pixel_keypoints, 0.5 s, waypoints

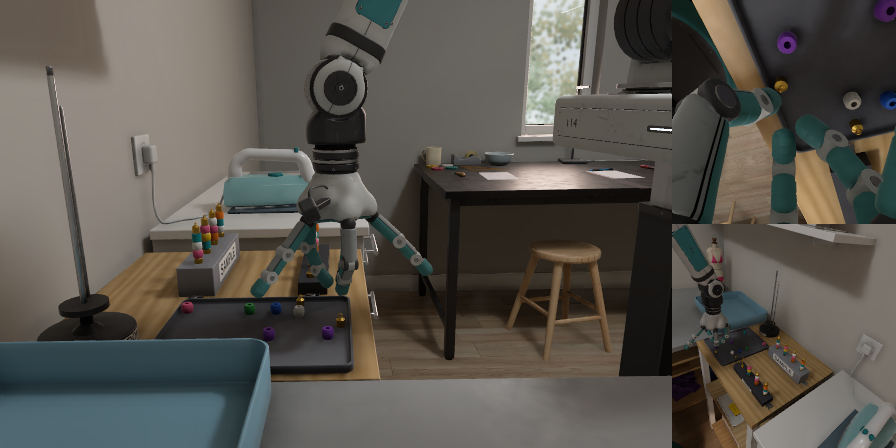R 2 76 692, 2 97 24, -31 -23 93, 18, tips 0 -17 147, 113 -37 129, 10 14 146, -10 14 147, -113 -37 129. Base. Camera 313, -2 -97 -24

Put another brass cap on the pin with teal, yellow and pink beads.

R500504519506638515496620520t500501500i500500500m500500500r500500500l500500500 B500500500
